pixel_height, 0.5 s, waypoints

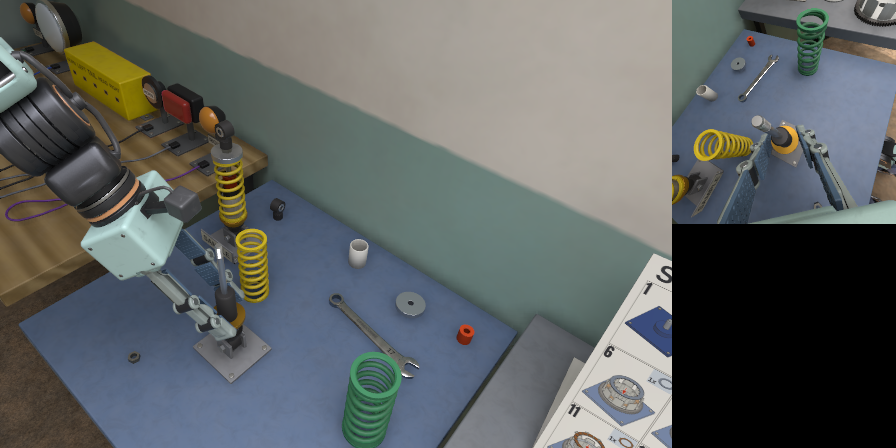R -110 479 372, 50 87 -1, -3 0 -100, 44. Base. Camera 569, 4 66 75, 100 -6 0

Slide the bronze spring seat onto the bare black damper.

R223313077500500500494 B500500500
